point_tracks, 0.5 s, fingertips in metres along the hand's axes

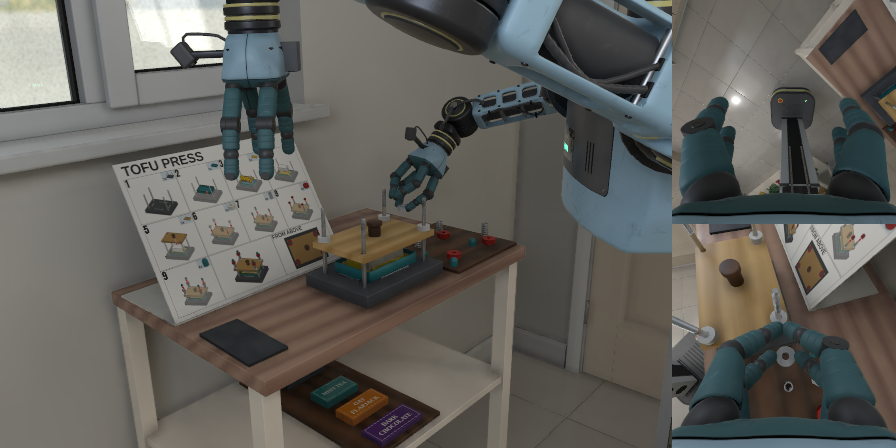R 136 -54 1321, -59 80 -12, -51 -25 83, 0, tips 19 -7 130, 19 6 130, -19 20 131, -19 -16 131. L -84 -79 715, 4 95 30, 10 -31 95, 112, tips 19 66 131, 19 -66 131, -19 -66 131, -19 66 131. Base. Camera 489, -3 -95 -31
0: (432.6, 152.9, 1.336)
1: (402.7, 198.6, 1.313)
2: (397.1, 196.5, 1.330)
3 thumb: (0.019, -0.007, 0.130)
4 index: (0.019, 0.006, 0.130)
5 middle: (-0.019, 0.020, 0.131)
6 ring: (-0.019, -0.016, 0.131)
10: (253.1, 44.2, 0.679)
11: (272.5, 142.9, 0.777)
12: (247.5, 166.6, 0.653)
13 thumb: (0.019, 0.066, 0.131)
14 index: (0.019, -0.066, 0.131)
15 middle: (-0.019, -0.066, 0.131)
16 ring: (-0.019, 0.066, 0.131)
base: (0.000, 0.000, 0.000)

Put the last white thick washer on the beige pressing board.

0: (417.9, 114.8, 1.263)
1: (394.2, 163.6, 1.224)
2: (386.4, 162.3, 1.238)
3 thumb: (0.019, -0.005, 0.129)
4 index: (0.019, 0.001, 0.129)
5 middle: (-0.019, 0.015, 0.129)
6 ring: (-0.019, -0.011, 0.129)
10: (253.2, 44.2, 0.679)
11: (272.4, 143.0, 0.777)
12: (247.5, 166.6, 0.653)
